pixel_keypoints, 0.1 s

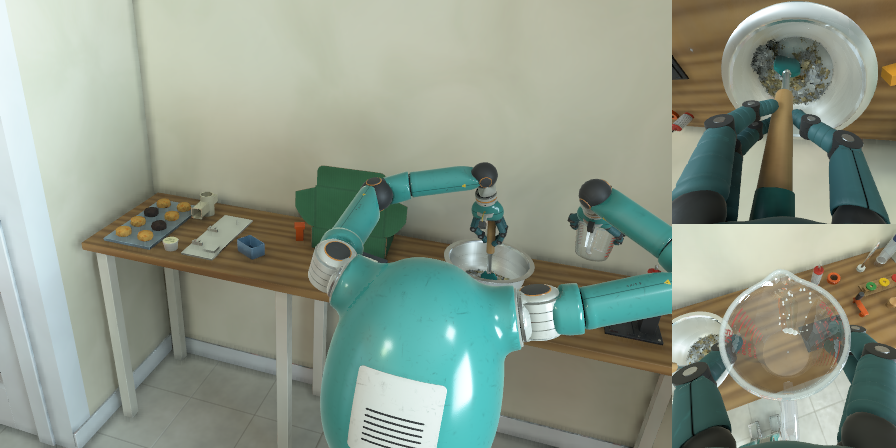R 697 20 1582, 38 38 84, 82 28 -50, 94, tips 0 -56 146, 12 57 147, -12 54 147. L 458 45 1758, 23 76 61, -88 -10 46, 11, tips 0 15 145, 12 -14 145, -12 -13 147. Base. Camera 1027, 3 -89 -45

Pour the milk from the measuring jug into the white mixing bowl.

R757482499739501497777517502t500536496i500471499m500471498 L640471502640517500647519503t500470483i500529484m500524488 B500500500
